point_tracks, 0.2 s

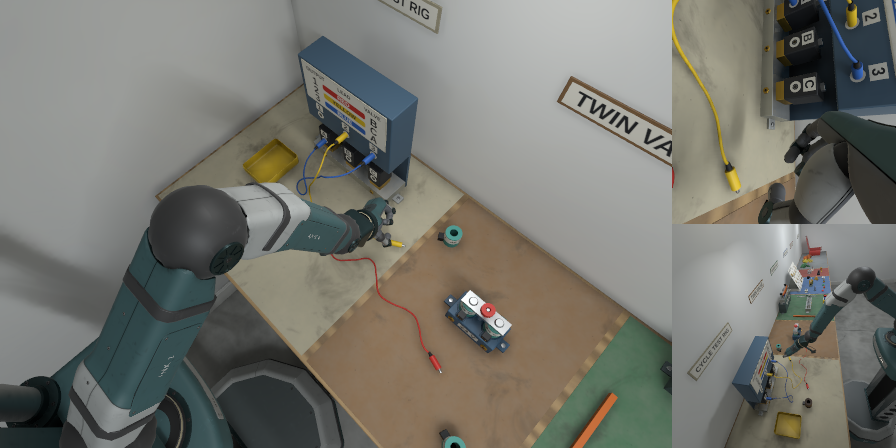R 130 13 955, 59 44 68, 12 -88 46, 17, tips 17 24 107, 17 69 108, 7 43 74. Camera 1803, -8 -44 -89
0: (362.8, 204.3, 0.874)
1: (390.1, 235.4, 0.947)
2: (391.1, 221.5, 0.964)
3: (0.017, 0.024, 0.107)
4: (0.017, 0.069, 0.108)
5: (0.007, 0.043, 0.074)

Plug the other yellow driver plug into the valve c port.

0: (368.8, 211.0, 0.892)
1: (394.9, 240.8, 0.965)
2: (396.3, 227.0, 0.981)
3: (0.017, 0.025, 0.107)
4: (0.017, 0.070, 0.108)
